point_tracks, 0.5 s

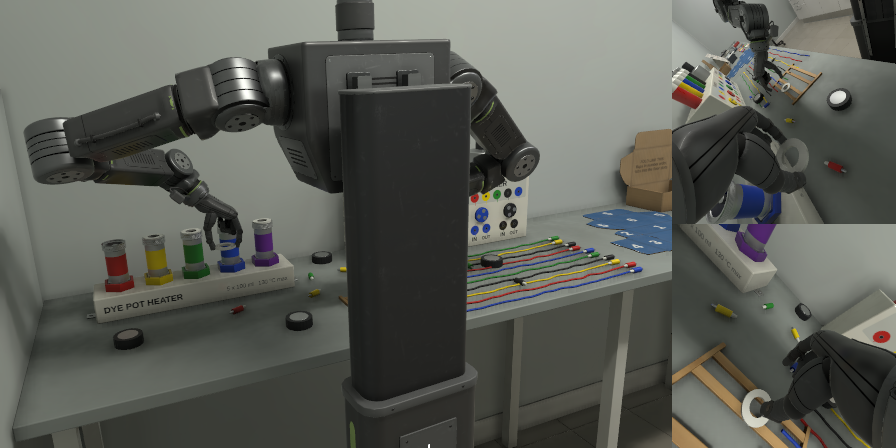R 92 105 1331, 4 96 26, -49 -21 85, 35, tips 12 7 105, 12 72 105, 5 36 62, -8 34 55, -17 33 50. L -249 45 1248, 4 96 27, -97 10 -23, 27, tips 14 -12 105, 13 -65 105, 5 -38 53, -9 -35 47, -18 -35 43. Base. Camera 528, -4 -96 -27
0: (372.3, 218.5, 1.300)
1: (379.9, 270.1, 1.308)
2: (367.4, 263.8, 1.354)
3: (0.012, 0.007, 0.105)
4: (0.012, 0.072, 0.105)
5: (0.005, 0.036, 0.062)
6: (-0.008, 0.034, 0.055)
7: (-0.017, 0.033, 0.050)
10: (219.3, 190.7, 1.216)
11: (213.9, 244.1, 1.242)
12: (234.8, 241.7, 1.253)
13: (0.014, -0.012, 0.105)
14: (0.013, -0.065, 0.105)
15: (0.005, -0.038, 0.053)
16: (-0.009, -0.035, 0.047)
17: (-0.018, -0.035, 0.043)
base: (0.000, 0.000, 0.000)

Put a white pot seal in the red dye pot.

0: (380.7, 231.7, 1.295)
1: (387.1, 283.6, 1.303)
2: (376.5, 276.2, 1.352)
5: (0.005, 0.036, 0.061)
10: (165.9, 178.4, 1.219)
11: (165.5, 232.2, 1.242)
12: (178.7, 229.5, 1.260)
13: (0.015, -0.025, 0.103)
14: (0.014, -0.052, 0.103)
